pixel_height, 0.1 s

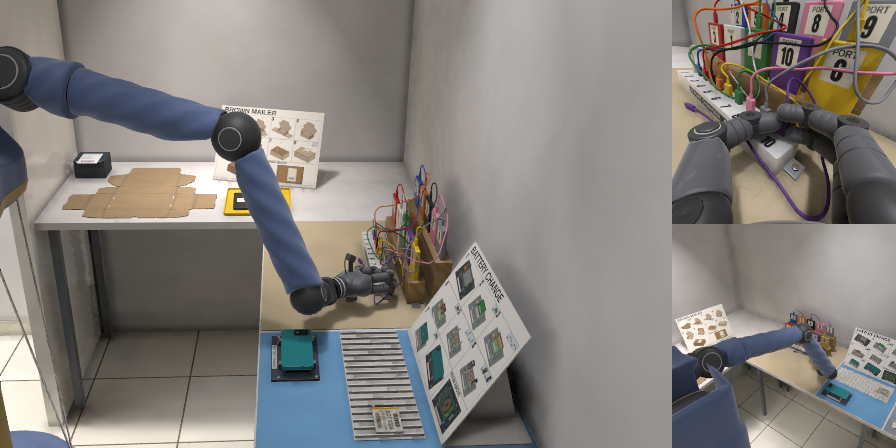R 168 953 1755, 73 12 67, 68 -13 -72, 0, tips 0 -15 161, 15 1 157, -15 13 160. Base. Camera 1012, 1 42 91, 100 -3 0

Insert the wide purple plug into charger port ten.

R385273059500500500500t500509494i500500500m500493497 B500500500
